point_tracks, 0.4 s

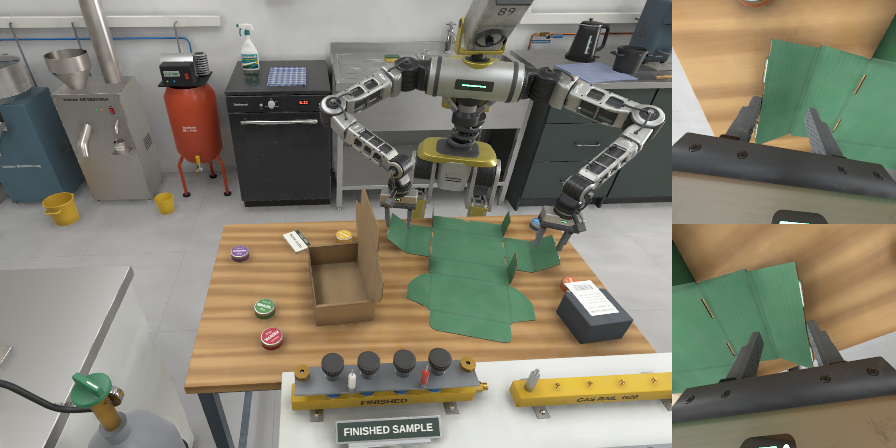R 205 -3 1368, 7 81 59, -97 -8 23, 57. L 654 63 1285, -8 78 62, -97 -20 13, 57. Base. Camera 883, 1 -80 -61
0: (398.0, 190.9, 1.297)
1: (409.2, 223.0, 1.359)
2: (385.7, 221.0, 1.377)
10: (563.5, 212.2, 1.211)
11: (534.3, 240.7, 1.290)
12: (560.2, 245.9, 1.281)
base: (0.000, 0.000, 0.000)

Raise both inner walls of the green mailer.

0: (395.0, 191.3, 1.302)
1: (408.3, 222.8, 1.361)
2: (385.4, 222.1, 1.380)
10: (566.7, 213.8, 1.211)
11: (535.4, 241.0, 1.290)
12: (559.9, 247.3, 1.283)
